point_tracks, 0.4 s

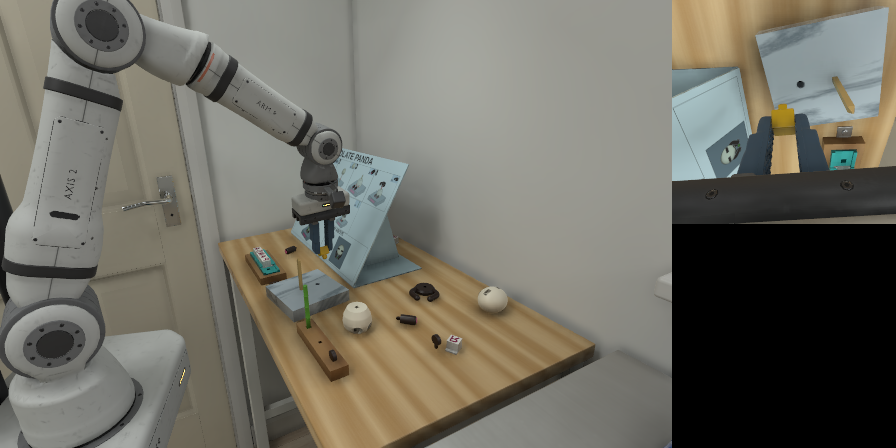R -29 47 834, 1 88 47, -88 23 -41, 19. Camera 430, -5 -94 -33
0: (319.7, 193.4, 0.778)
1: (329.4, 242.4, 0.842)
2: (313.2, 246.9, 0.826)

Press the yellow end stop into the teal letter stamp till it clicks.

0: (286.1, 216.3, 0.813)
1: (285.9, 250.1, 0.905)
2: (277.7, 252.0, 0.897)
